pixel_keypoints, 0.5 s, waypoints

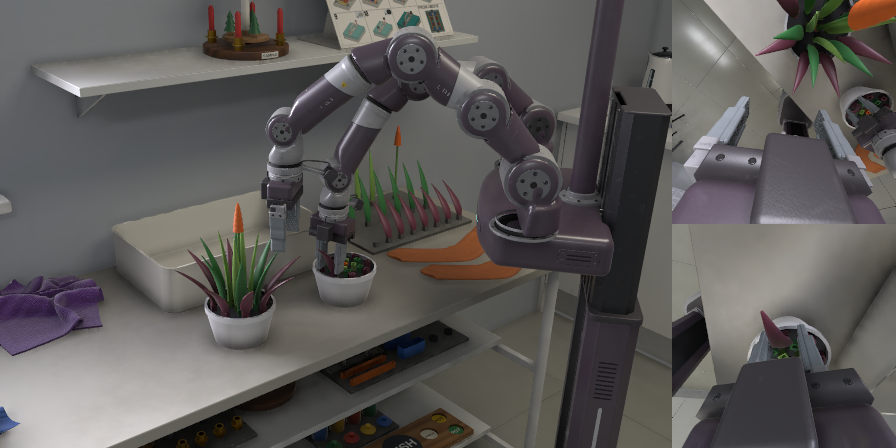R -14 96 1857, -6 92 39, -88 -24 42, 37. L -101 22 1591, -2 92 39, 20 -37 90, 94. Base. Camera 922, 2 -92 -39

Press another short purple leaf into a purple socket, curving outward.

R499470500506546499486536501 L450430500457499500442531500
